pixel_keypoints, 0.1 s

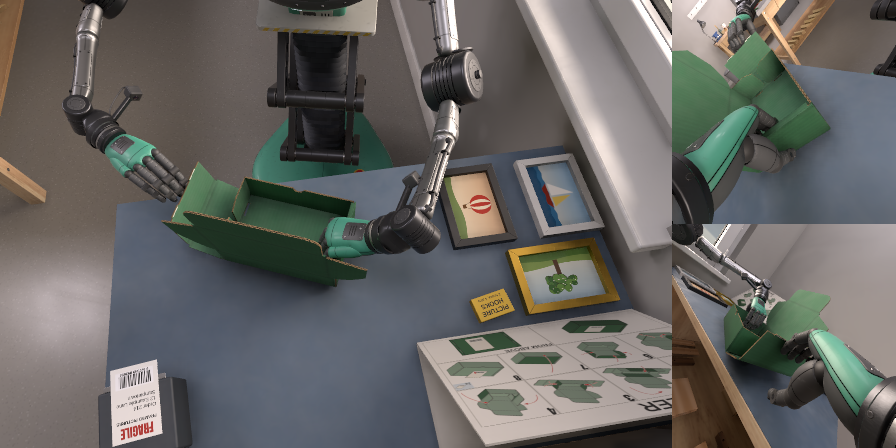R -316 -76 833, 54 66 52, 59 14 -79, 59, tips 15 10 124, 21 85 125, 4 84 125, -12 84 122, -27 87 109. L 15 44 836, -6 39 92, 96 26 -5, 5, tips 18 -35 124, 20 -55 123, 5 -56 123, -12 -55 120, -27 -57 109. Base. Camera 1626, 0 -40 -92

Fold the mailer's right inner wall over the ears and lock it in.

R301370476343438482356442475t500499500i500503500m500500500r500500500l500500500 L510498506510534505501531505t500483493i501506498m499503498r501503499l499499500
